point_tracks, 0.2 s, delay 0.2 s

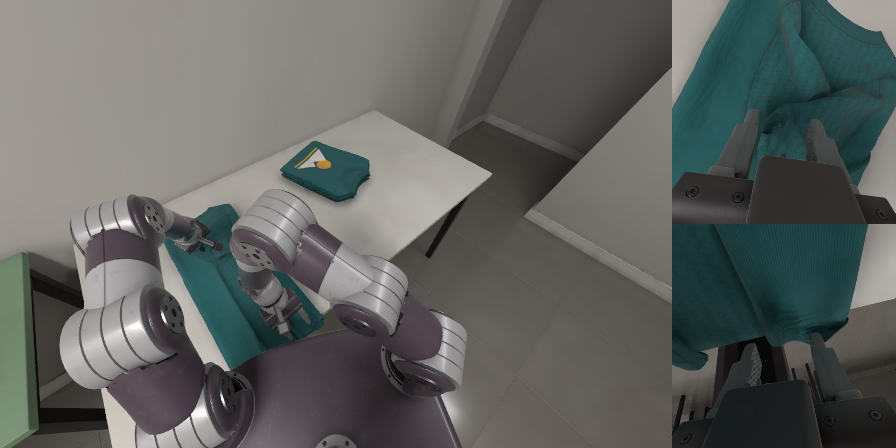R -110 290 683, 33 74 59, 75 -58 32, 52. L -472 62 836, -28 24 93, 52 -78 35, 50. Base. Camera 1562, 0 -61 -79
0: (276.4, 302.1, 0.612)
1: (285.9, 334.6, 0.671)
2: (306.3, 316.3, 0.694)
10: (189.3, 234.2, 0.725)
11: (206.3, 232.9, 0.849)
12: (191.8, 249.1, 0.824)
base: (0.000, 0.000, 0.000)

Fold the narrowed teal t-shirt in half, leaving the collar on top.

0: (275.7, 301.8, 0.609)
1: (285.2, 334.4, 0.668)
2: (305.8, 316.1, 0.691)
10: (188.7, 233.9, 0.721)
11: (205.7, 232.7, 0.845)
12: (191.1, 249.0, 0.820)
